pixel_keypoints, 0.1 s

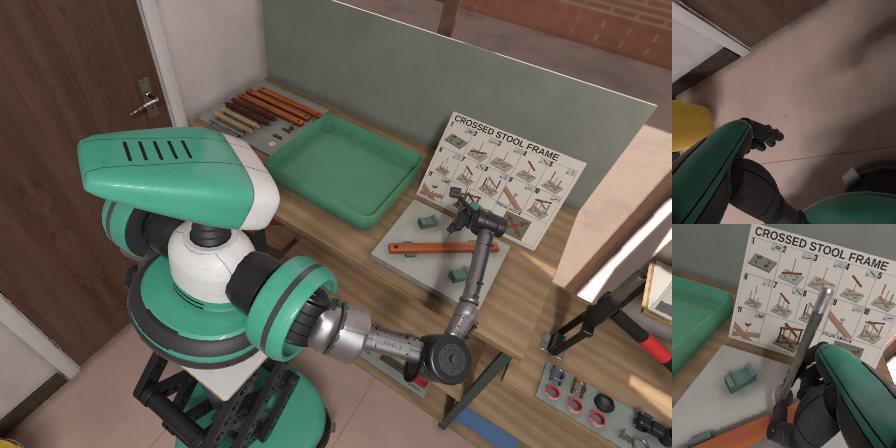R 336 0 1143, -36 37 85, 62 -58 52, 10, tips 18 29 107, 18 63 108, 6 45 67, -10 42 60, -22 41 53. L -600 495 1529, 36 76 53, 91 -17 -37, 96, tips 15 12 123, 21 -106 124, 4 -106 125, -13 -107 122, -28 -104 102. Base. Camera 1829, 6 -66 -75

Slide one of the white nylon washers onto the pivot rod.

R639489529610516529614509525t500502498i501496499m500500500r500500500l500500500 L324663500 B500500500
